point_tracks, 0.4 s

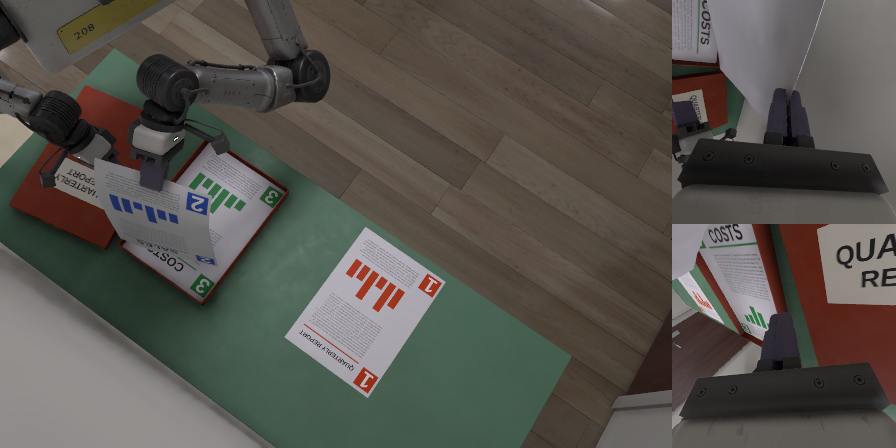R -449 -102 1368, 46 58 67, -68 -26 69, 0. L -309 -74 1121, -26 85 46, -18 42 -89, 2. Base. Camera 2161, 6 -31 -95
0: (74.9, 134.3, 1.287)
1: (119.2, 174.5, 1.361)
2: (114.7, 172.5, 1.374)
10: (162.2, 113.4, 1.067)
11: (149.4, 181.6, 1.112)
12: (154.8, 177.0, 1.131)
base: (0.000, 0.000, 0.000)

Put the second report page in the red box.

0: (74.8, 134.3, 1.287)
1: (119.0, 174.5, 1.361)
2: (114.6, 172.5, 1.375)
10: (164.1, 119.8, 1.087)
11: (153.0, 186.7, 1.133)
12: (157.7, 182.4, 1.151)
